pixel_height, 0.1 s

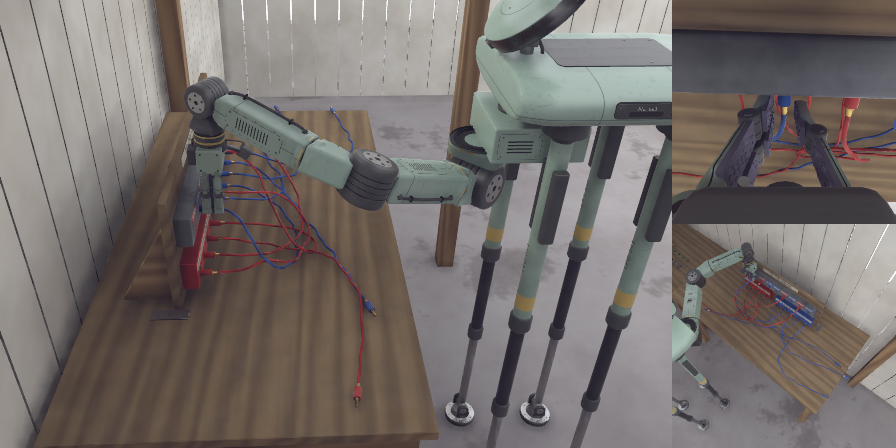R -260 756 1209, -4 100 -1, -8 0 100, 21. Base. Camera 938, 1 56 83, 100 -1 0

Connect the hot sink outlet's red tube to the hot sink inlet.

R217197198500496500510 B500500500
